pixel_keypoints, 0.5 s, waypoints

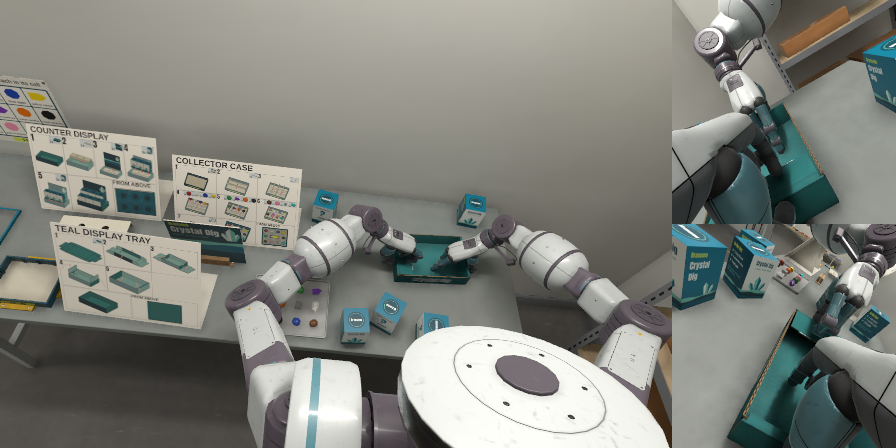R 413 159 1474, -9 59 80, -100 -6 -6, 83, tips 21 -14 152, 22 124 154, 9 54 94. L 223 132 1440, 8 62 78, -100 5 7, 20, tips 24 -30 133, 25 -87 136, 8 -54 93. Base. Camera 1269, 9 -58 -81

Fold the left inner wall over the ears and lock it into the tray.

R622544513626571509601571514t500500500i502487502m500500500 L567525505555555504570555507t500500500i499500500m500500500 B500500500
